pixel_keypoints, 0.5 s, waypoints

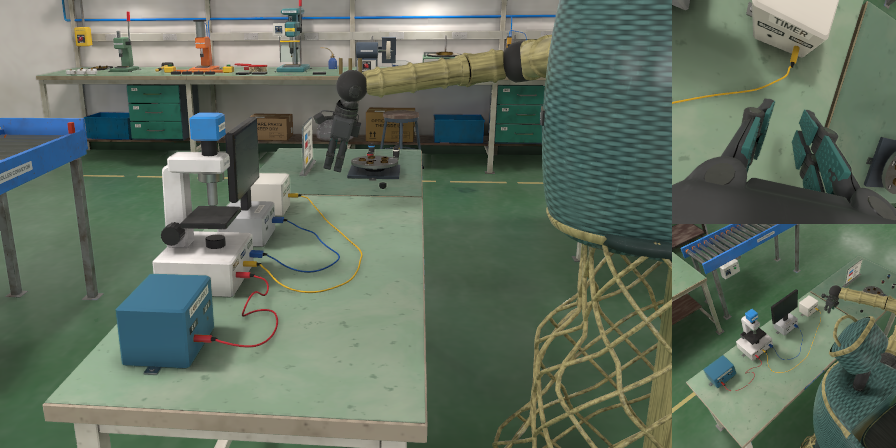R -5 -181 2030, -21 84 49, 13 -48 87, 36. Base. Camera 598, -1 -95 -31

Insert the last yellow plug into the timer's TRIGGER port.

R521336485507397489510384488 B500500500
